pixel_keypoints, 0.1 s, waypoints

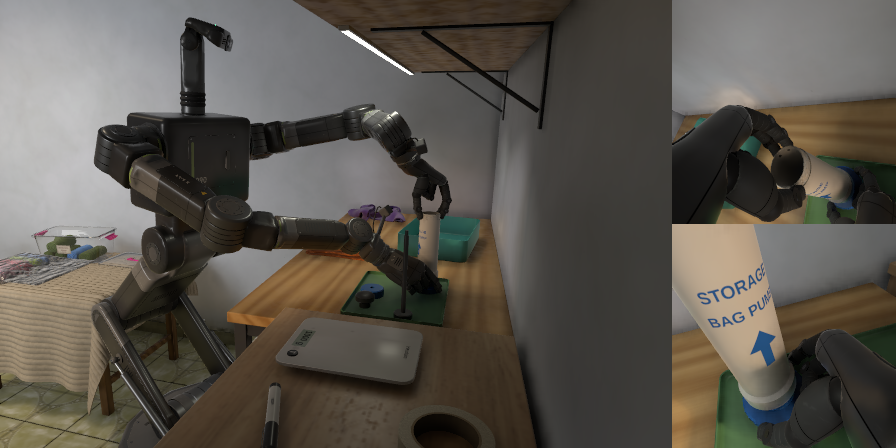R 220 150 1151, 51 59 63, 68 18 -71, 44, tips 15 6 125, 15 87 126, 6 45 63, -10 42 56, -22 41 51. L 228 -25 1122, -1 97 24, -93 8 -35, 39, tips 16 -20 124, 24 -75 125, 6 -74 125, -10 -43 56, -22 -42 51. Base. Camera 437, 1 -97 -24

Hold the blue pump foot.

R567549500579584495594593505t501531496i502470496m500500500r500502499l500501499 L595409500585484503600482498t502479495i498512498m500510497r499500500l500500501 B500501500
